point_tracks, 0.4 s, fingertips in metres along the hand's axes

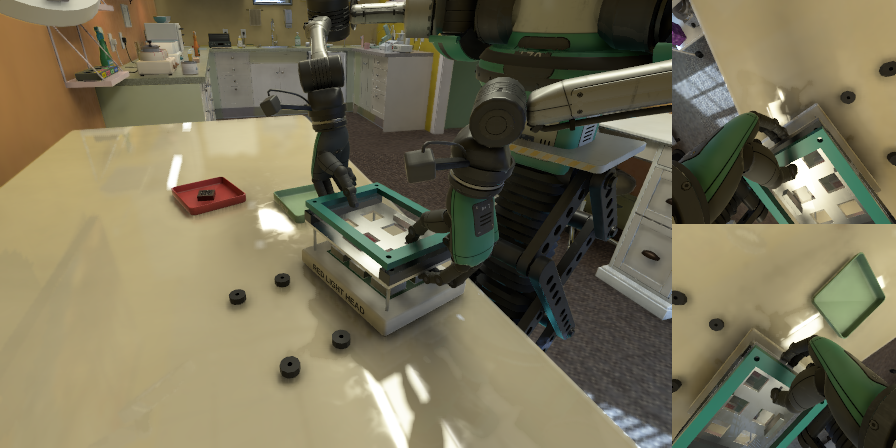R 18 -30 648, 47 86 -19, -36 38 85, 32, tips 15 23 124, 23 70 125, 6 70 125, -10 40 65, -22 39 60. L 120 42 522, -38 28 88, -43 -90 11, 34, tips 15 -23 125, 24 -72 126, 6 -72 126, -10 -40 65, -21 -39 59. Base. Camera 380, 1 -88 -47
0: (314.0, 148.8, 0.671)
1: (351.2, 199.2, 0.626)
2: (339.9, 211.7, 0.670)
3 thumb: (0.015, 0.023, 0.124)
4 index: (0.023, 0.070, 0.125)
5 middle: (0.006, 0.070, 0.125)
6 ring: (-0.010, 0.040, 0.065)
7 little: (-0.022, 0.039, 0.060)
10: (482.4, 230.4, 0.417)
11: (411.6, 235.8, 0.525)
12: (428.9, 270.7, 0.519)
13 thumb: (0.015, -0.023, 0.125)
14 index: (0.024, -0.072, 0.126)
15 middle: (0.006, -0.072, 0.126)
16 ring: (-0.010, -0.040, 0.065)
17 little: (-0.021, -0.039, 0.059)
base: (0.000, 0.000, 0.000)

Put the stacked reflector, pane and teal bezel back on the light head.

0: (317.3, 149.2, 0.667)
1: (350.0, 204.7, 0.633)
2: (341.4, 212.5, 0.667)
3 thumb: (0.017, 0.033, 0.122)
4 index: (0.023, 0.068, 0.125)
5 middle: (0.007, 0.066, 0.123)
7 little: (-0.021, 0.039, 0.060)
10: (488.7, 238.1, 0.416)
11: (416.4, 243.5, 0.522)
12: (427.2, 266.8, 0.520)
13 thumb: (0.017, -0.045, 0.119)
14 index: (0.022, -0.060, 0.123)
15 middle: (0.006, -0.060, 0.122)
16 ring: (-0.010, -0.040, 0.061)
17 little: (-0.020, -0.039, 0.054)
